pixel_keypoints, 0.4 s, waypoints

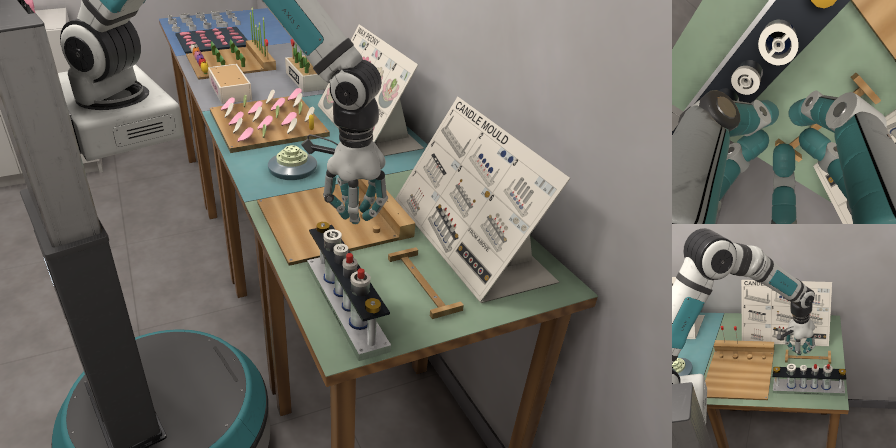R 39 -25 1120, 3 82 58, 98 -12 13, 25, tips 0 -20 147, 19 -6 147, 12 16 147, -12 16 147, -19 -6 147. Camera 799, 0 -83 -56

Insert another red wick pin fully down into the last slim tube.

R532342604519422597543419598i500500500m500500500r500500500l500500500
